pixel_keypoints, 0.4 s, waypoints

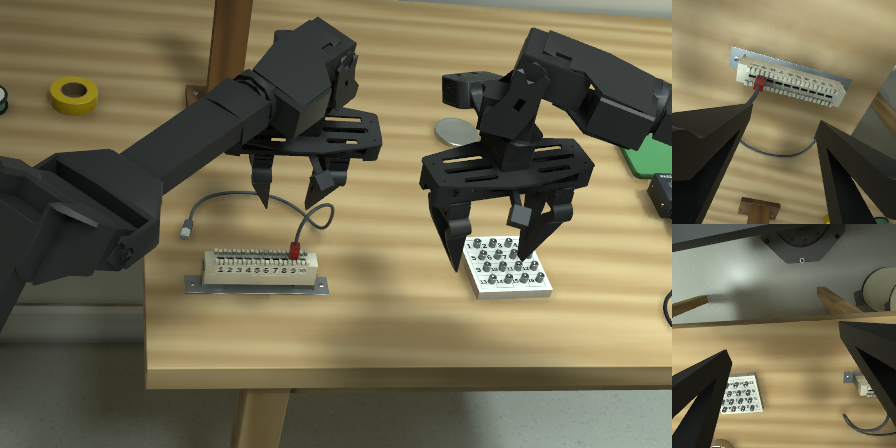R 140 25 1031, -10 76 64, -94 13 -31, 66. L -50 -29 1144, -19 61 76, -97 -3 -23, 40. Camera 898, 16 -73 -66

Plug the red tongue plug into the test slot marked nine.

done
